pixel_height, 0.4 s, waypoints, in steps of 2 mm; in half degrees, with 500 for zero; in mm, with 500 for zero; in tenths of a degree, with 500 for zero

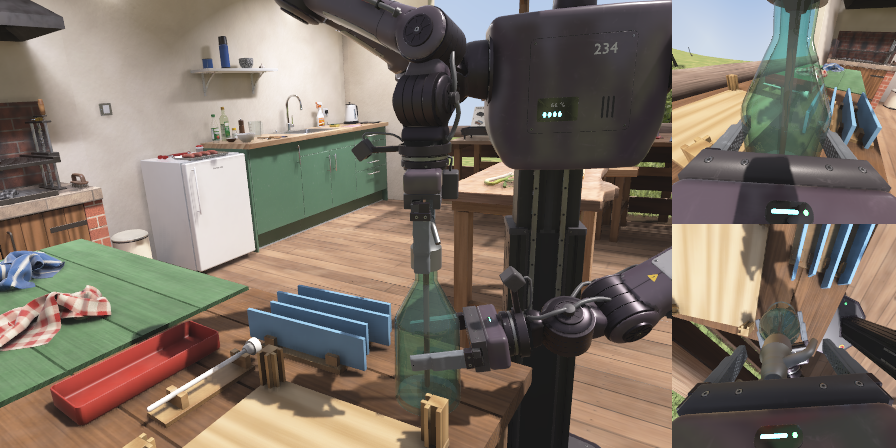R 114 221 632, -1 100 0, 25 0 97, 109. L 101 366 623, -98 15 15, 15 1 99, 94. Base. Camera 1239, -2 27 96, 100 6 0

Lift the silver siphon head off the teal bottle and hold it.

R424256505500516500459 L418346434501501498476 B500500500
